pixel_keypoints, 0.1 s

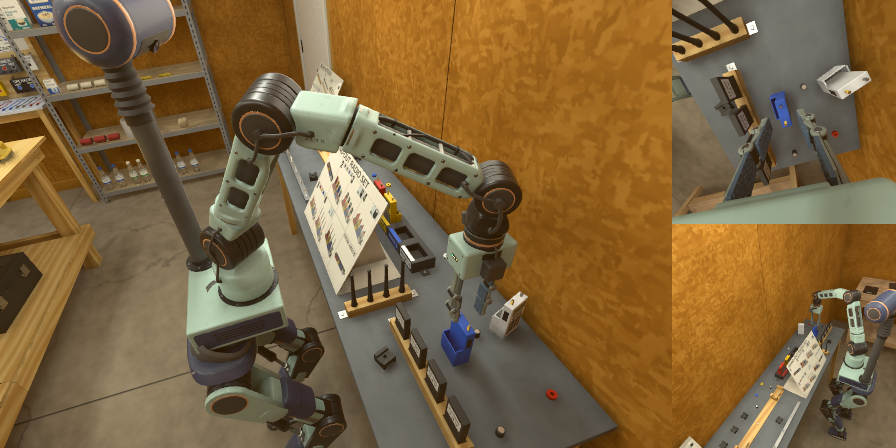R 263 167 699, 9 79 61, 97 -21 14, 45. Base. Camera 1590, -9 -79 -61

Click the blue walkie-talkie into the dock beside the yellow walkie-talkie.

R638560505615630504644618504 B500500500
